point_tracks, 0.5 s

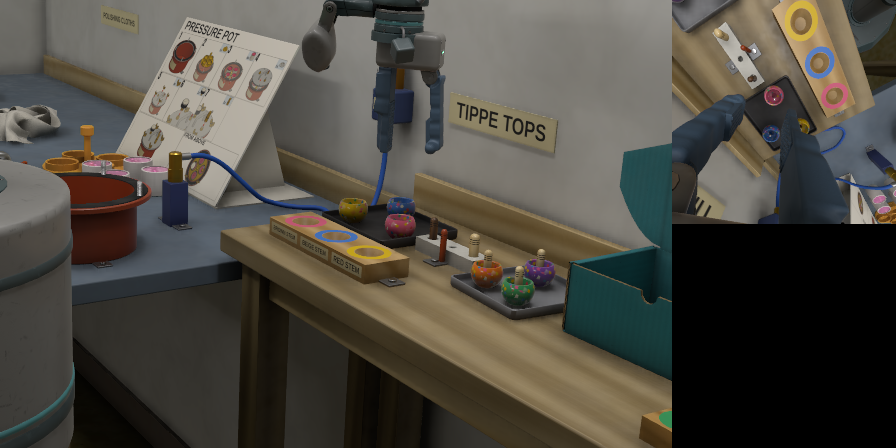R 72 -108 1486, -6 96 27, -97 -12 23, 48. Camera 442, 5 -96 -28
0: (396.1, 50.9, 1.454)
1: (414.7, 144.4, 1.478)
2: (364.5, 138.9, 1.494)

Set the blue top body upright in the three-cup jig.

0: (393.9, 73.7, 1.518)
1: (412.1, 162.3, 1.546)
2: (363.3, 157.8, 1.556)
